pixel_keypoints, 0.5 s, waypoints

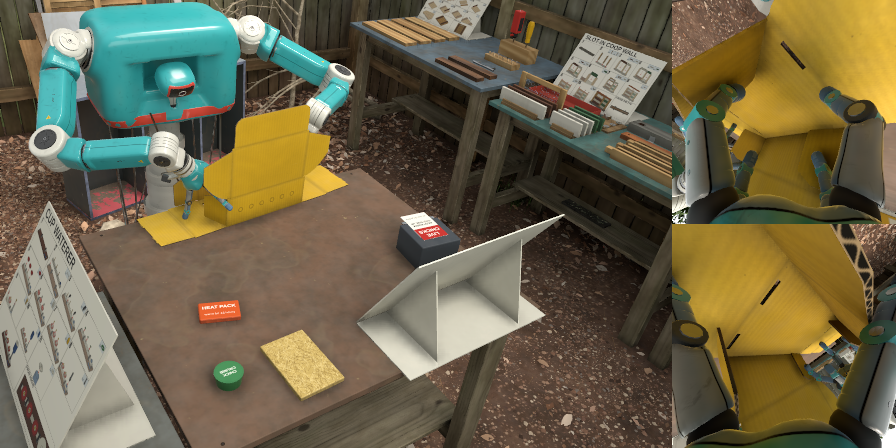R -324 -87 1678, 46 45 77, 68 -73 2, 126, tips 0 -105 99, 105 0 99, 0 104 100, -105 0 99. L -168 -134 1786, -52 85 12, 58 24 78, 99, tips 0 56 123, 60 0 123, 0 -57 123, -59 0 123. Base. Camera 1706, 9 -83 -55

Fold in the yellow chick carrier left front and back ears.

R353422502363484502399425502t500496494i506500489m500501498r497500493 L481345502473408504446387501t500500500i499500499m500500499r499500499 B500500500
